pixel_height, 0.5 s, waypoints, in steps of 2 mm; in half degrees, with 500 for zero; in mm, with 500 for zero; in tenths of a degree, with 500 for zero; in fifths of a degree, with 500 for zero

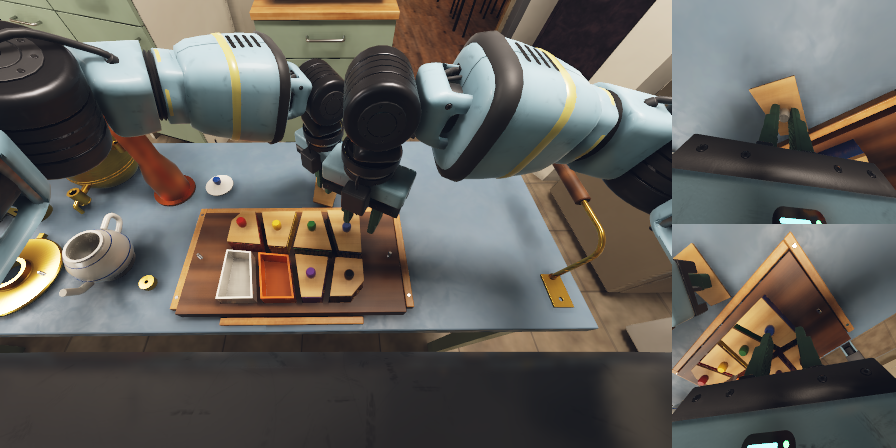R 40 356 226, -1 100 -1, 88 0 -47, 32. L -22 433 367, -1 100 0, 71 1 -70, 14. Base. Head 0 58. Camera 1198, 0 85 52, 100 0 0

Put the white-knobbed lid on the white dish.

R433159421501495501500 L317164422500557500486 B500500500 E500500
